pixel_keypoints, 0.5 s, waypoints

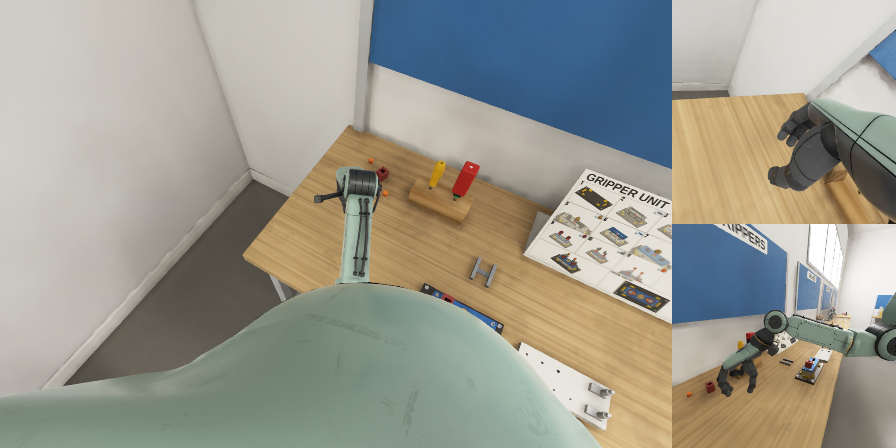R 29 -72 996, 1 51 86, -7 -86 51, 48, tips 19 22 149, 31 90 150, 8 90 150, -13 49 80. Base. Camera 942, 0 -51 -86

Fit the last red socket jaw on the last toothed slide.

R509425502509475504508451500t500499500i500500500m500500500r500500500 B574501524
